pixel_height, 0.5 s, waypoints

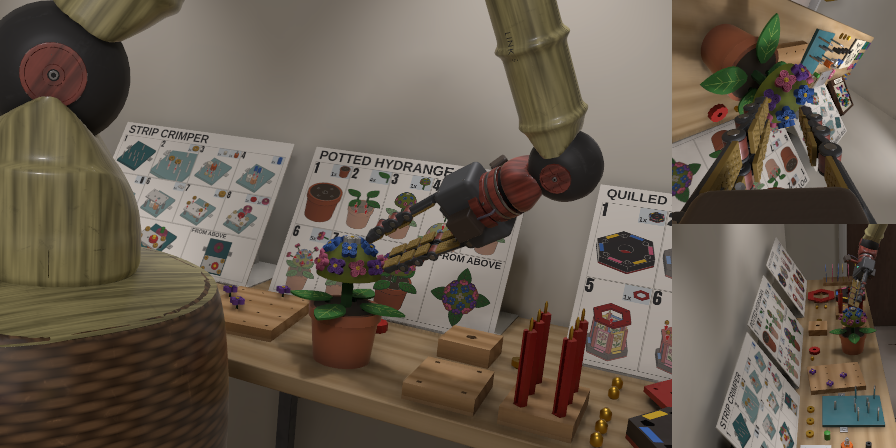R 93 226 1029, -63 52 58, -70 -70 -13, 33. Base. Camera 412, 2 19 98, 100 -8 0

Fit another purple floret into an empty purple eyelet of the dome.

R356207217489451453500 B500500500
